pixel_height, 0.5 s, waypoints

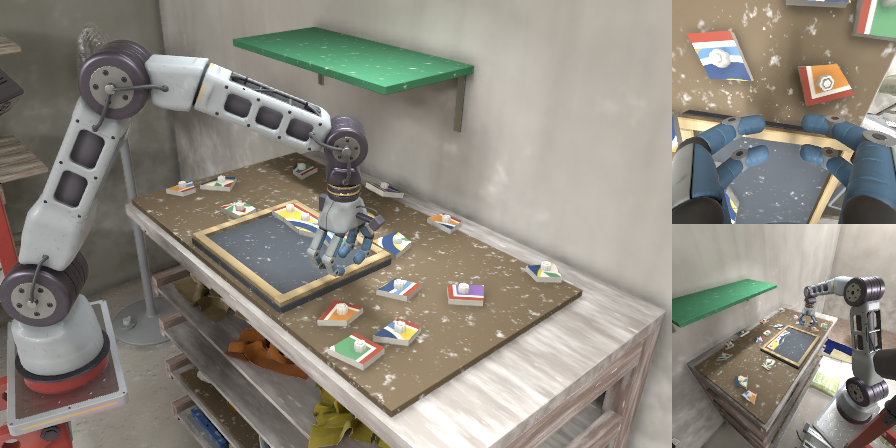R 11 631 1028, -2 100 1, -64 0 -77, 35, tips 18 -26 131, 18 25 130, -18 25 131, -18 -25 131. Base. Camera 712, 0 47 88, 100 0 0

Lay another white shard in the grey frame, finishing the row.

R350325061499502499499t500499500i500500500m500500500r500500500 B500500500
